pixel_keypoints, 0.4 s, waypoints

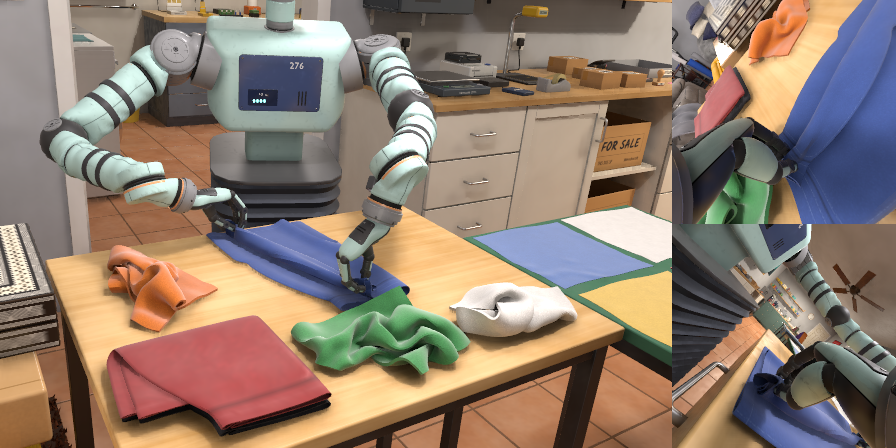R -201 5 1252, 36 76 54, 81 -54 22, 0, tips 11 38 102, 19 45 104, 4 48 105. L 42 97 1058, 17 85 51, 81 -41 41, 0, tips 14 -35 103, 17 -48 105, 4 -45 104. Base. Camera 1311, 6 -93 -37

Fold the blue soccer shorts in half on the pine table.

R375396493399476493407469494t505521488i497484492m500491495 L524474501537564499527571499t503474486i500519491m500507496
